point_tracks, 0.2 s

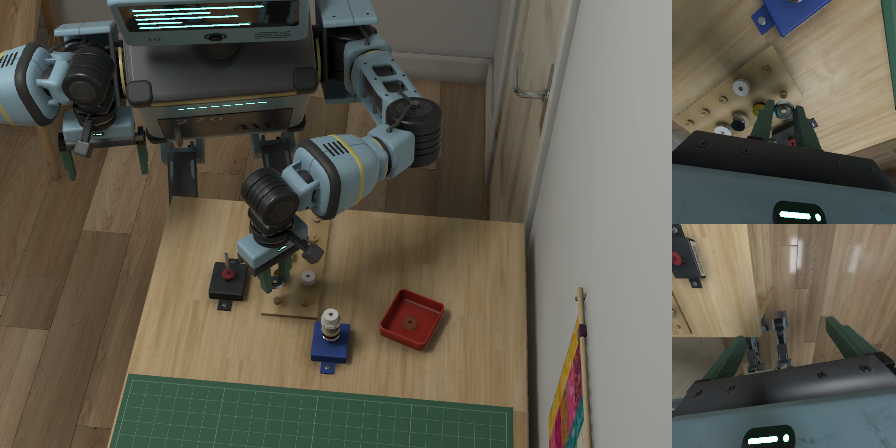R -387 -94 1905, -1 65 76, -99 9 -9, 110. L -102 93 1885, 0 65 76, -77 48 -41, 28. Base. Camera 1560, 1 -65 -76
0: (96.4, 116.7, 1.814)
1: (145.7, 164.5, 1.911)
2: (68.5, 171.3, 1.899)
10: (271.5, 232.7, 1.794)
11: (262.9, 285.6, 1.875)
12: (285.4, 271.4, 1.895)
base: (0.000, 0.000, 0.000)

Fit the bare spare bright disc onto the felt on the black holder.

0: (96.3, 116.7, 1.814)
1: (145.6, 164.4, 1.911)
2: (68.4, 171.2, 1.899)
10: (259.2, 214.2, 1.773)
11: (257.7, 264.3, 1.861)
12: (267.6, 258.3, 1.869)
